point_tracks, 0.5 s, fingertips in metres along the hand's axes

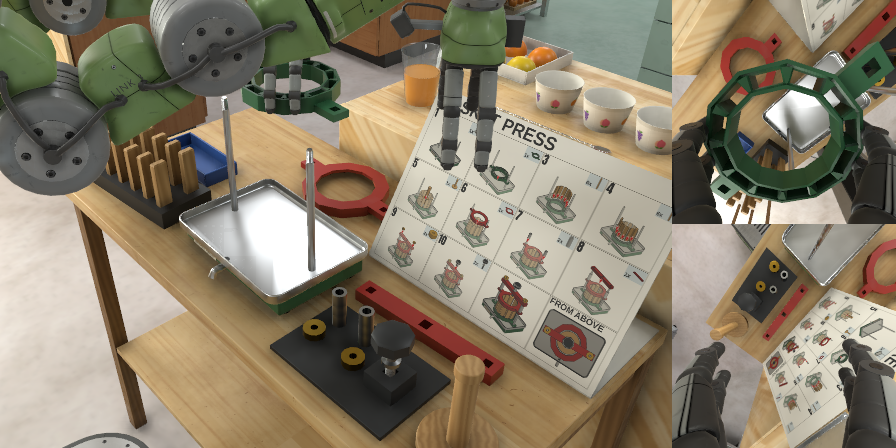R 149 -115 823, -1 81 58, 9 -58 81, 126, tips 18 -74 147, 18 74 147, -18 74 147, -18 -74 147. L -74 -218 1093, -1 81 58, -7 58 -81, 126, tips 19 81 141, 18 -81 141, -18 -80 141, -18 80 141. Base. Camera 728, 1 -81 -58
0: (472.8, 27.8, 0.753)
1: (463.7, 157.4, 0.764)
2: (457.3, 99.5, 0.882)
3 thumb: (0.018, -0.074, 0.147)
4 index: (0.018, 0.074, 0.147)
5 middle: (-0.018, 0.074, 0.147)
6 ring: (-0.018, -0.074, 0.147)
10: (285.6, 9.2, 1.022)
11: (282.3, 105.2, 1.033)
12: (293.5, 66.1, 1.152)
13 thumb: (0.019, 0.081, 0.141)
14 index: (0.018, -0.081, 0.141)
15 middle: (-0.018, -0.080, 0.141)
16 ring: (-0.018, 0.080, 0.141)
base: (0.000, 0.000, 0.000)

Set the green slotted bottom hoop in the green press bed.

0: (471.7, 27.3, 0.752)
1: (462.8, 157.0, 0.763)
2: (456.5, 99.1, 0.881)
10: (256.7, 15.2, 0.940)
11: (252.8, 119.4, 0.950)
12: (269.1, 76.4, 1.069)
13 thumb: (0.017, 0.047, 0.149)
14 index: (0.020, -0.028, 0.149)
15 middle: (-0.016, -0.030, 0.149)
16 ring: (-0.017, 0.027, 0.149)
